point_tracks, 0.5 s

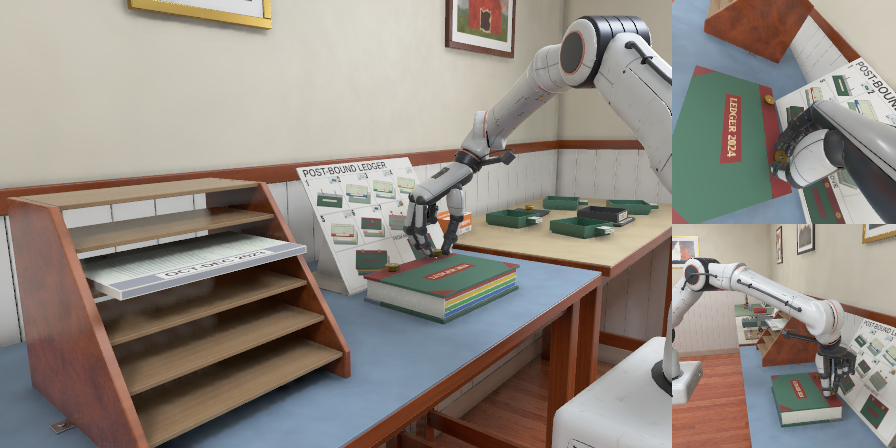R 226 52 1191, 2 98 19, -98 5 -18, 19, tips 23 45 177, 32 85 179, 7 85 177, -14 60 88, -31 58 79. Base. Camera 351, -2 -98 -18
0: (435.7, 193.3, 1.168)
1: (443.0, 245.4, 1.195)
2: (426.7, 246.5, 1.188)
3: (0.023, 0.045, 0.177)
4: (0.032, 0.085, 0.179)
5: (0.007, 0.085, 0.177)
6: (-0.014, 0.060, 0.088)
7: (-0.031, 0.058, 0.079)
base: (0.000, 0.000, 0.000)

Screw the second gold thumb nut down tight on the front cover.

0: (435.9, 193.4, 1.168)
1: (444.1, 245.4, 1.195)
2: (425.7, 246.6, 1.187)
3: (0.029, 0.042, 0.177)
4: (0.031, 0.092, 0.178)
5: (0.000, 0.086, 0.177)
6: (-0.014, 0.060, 0.087)
7: (-0.030, 0.058, 0.078)
